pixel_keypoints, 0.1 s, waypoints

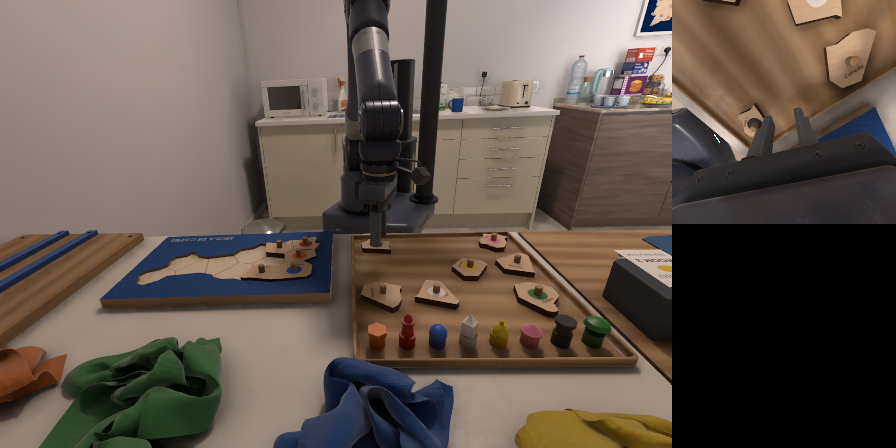R 87 22 678, 4 91 40, -37 39 -84, 30. Base. Camera 1170, -4 -91 -40

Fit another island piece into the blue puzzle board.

R584431476582509479579525477 B500500500
